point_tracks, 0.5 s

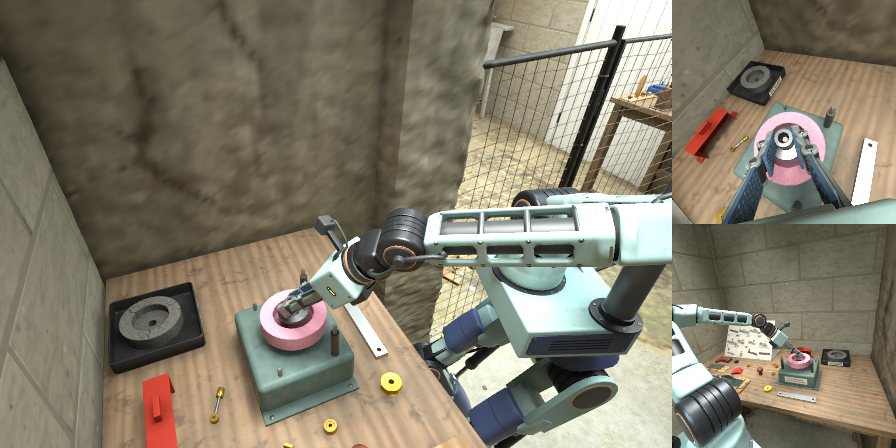R -76 141 743, -60 43 67, 46 -50 73, 26. Base. Camera 1527, 0 -82 -58
0: (332.5, 278.3, 0.662)
1: (286.1, 308.7, 0.726)
2: (299.7, 292.5, 0.760)
base: (0.000, 0.000, 0.000)

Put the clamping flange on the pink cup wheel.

0: (332.5, 289.1, 0.677)
1: (288.8, 315.9, 0.745)
2: (298.8, 303.6, 0.770)
